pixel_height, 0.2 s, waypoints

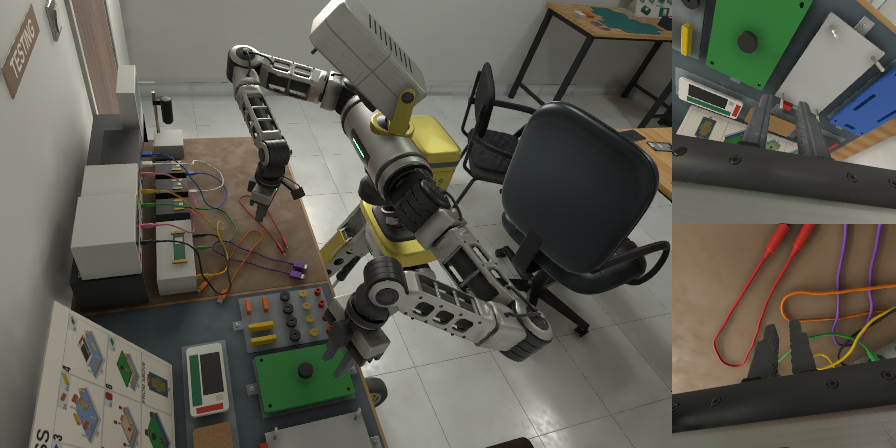R -72 830 875, -11 99 3, -22 0 -98, 14. L 111 720 401, -22 97 -14, 54 0 -84, 26. Base. Camera 902, 11 69 72, 99 -15 0

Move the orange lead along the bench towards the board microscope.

R260217060500502499500 L334361182 B500500500
